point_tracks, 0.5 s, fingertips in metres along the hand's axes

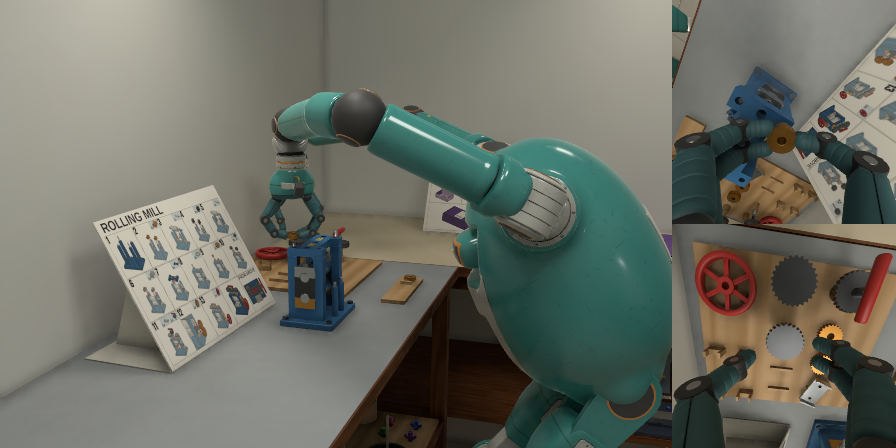R -98 5 2066, 1 98 22, 99 2 -15, 62, tips 0 -40 145, 12 39 146, -12 39 146. L -89 31 1650, 1 98 22, -98 5 -21, 18, tips 0 18 129, 12 -18 130, -12 -18 130. Base. Camera 1369, -1 -98 -22
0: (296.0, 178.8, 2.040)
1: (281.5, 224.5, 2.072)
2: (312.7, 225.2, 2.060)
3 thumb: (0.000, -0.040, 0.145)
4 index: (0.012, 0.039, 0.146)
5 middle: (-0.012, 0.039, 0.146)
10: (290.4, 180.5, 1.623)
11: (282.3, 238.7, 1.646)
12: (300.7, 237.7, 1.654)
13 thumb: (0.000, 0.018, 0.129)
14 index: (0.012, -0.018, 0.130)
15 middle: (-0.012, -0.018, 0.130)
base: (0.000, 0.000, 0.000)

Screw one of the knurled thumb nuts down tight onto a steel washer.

0: (296.0, 178.8, 2.041)
1: (281.4, 224.5, 2.072)
2: (312.8, 225.2, 2.060)
10: (290.4, 186.3, 1.626)
11: (286.0, 244.2, 1.650)
12: (297.1, 243.5, 1.655)
13 thumb: (0.000, 0.010, 0.125)
14 index: (0.012, -0.011, 0.127)
15 middle: (-0.012, -0.011, 0.127)
